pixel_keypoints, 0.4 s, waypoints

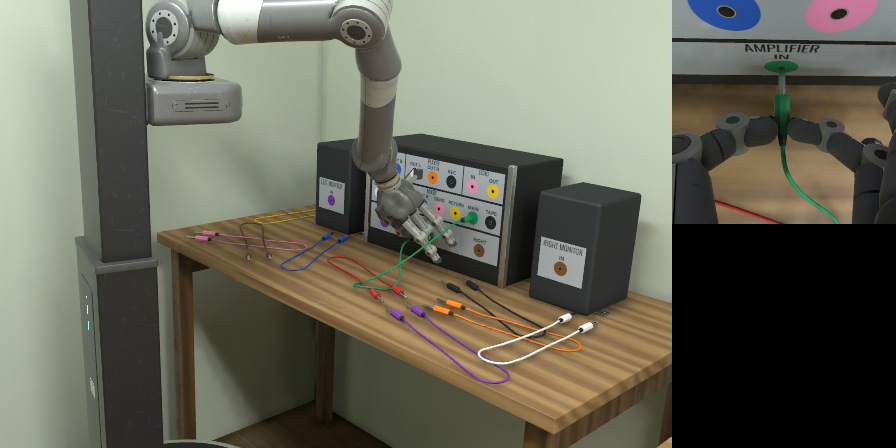R 198 36 1854, 40 73 56, 63 23 -74, 7, tips 0 -18 157, 30 93 177, 0 13 160, -30 94 177. Camera 599, 3 -96 -27

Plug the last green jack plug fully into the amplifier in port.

R562467501576518500581521503t500510493i500500500m500487493r500499500
